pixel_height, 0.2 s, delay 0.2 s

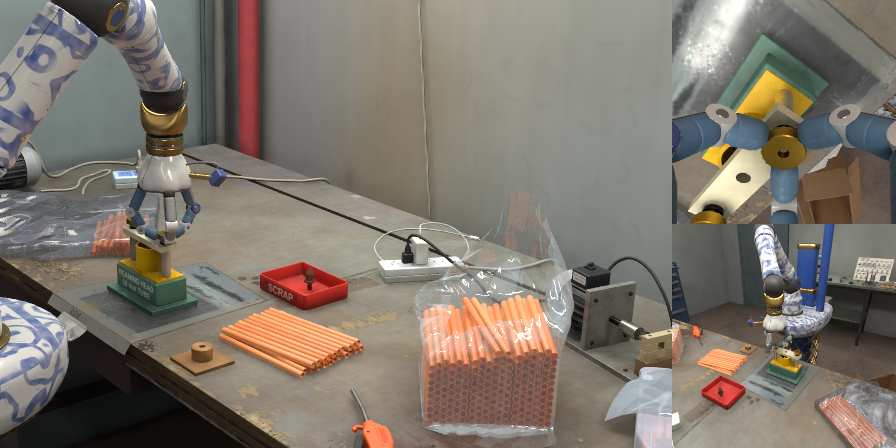R -265 597 1682, -1 100 0, -68 -1 -73, 22, tips 0 -19 133, 16 9 133, -17 10 133. Base. Camera 718, 1 32 95, 100 -2 0

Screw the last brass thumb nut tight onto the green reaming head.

R165239121499581500482t500510493i485492488m515491488 B500500500
